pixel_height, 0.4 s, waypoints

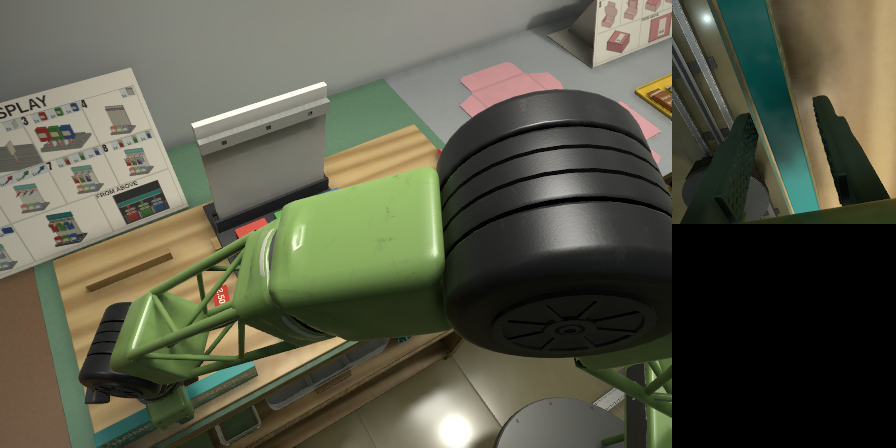R -212 759 174, 0 100 0, -50 0 87, 45. Base. Camera 806, 4 82 57, 100 -5 0

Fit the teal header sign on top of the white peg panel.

R181402041500501500500 B500500500
